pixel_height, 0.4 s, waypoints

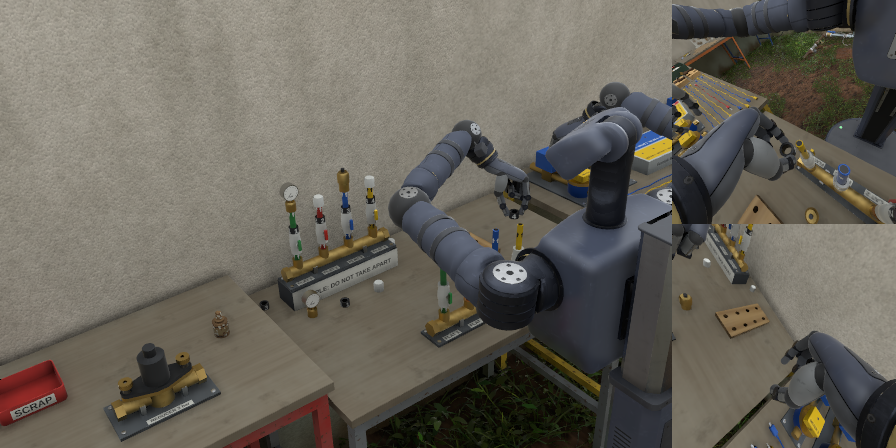R 547 919 1821, -1 100 0, -88 -1 48, 23, tips 15 21 124, 15 73 126, 6 43 74, -10 40 66, -22 39 59. L 367 933 1605, 2 95 -31, -100 2 1, 10, tips 15 -30 124, 15 -64 125, 6 -45 63, -10 -43 56, -22 -42 51. Base. Camera 1173, -4 50 86, 100 8 0

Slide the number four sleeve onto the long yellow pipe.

R564161254500500500499t500500500i500500500m500500499r500500500l500500500 L520209245500504500490t501489497i502510497m500500500r500500500l500500500 B500500500
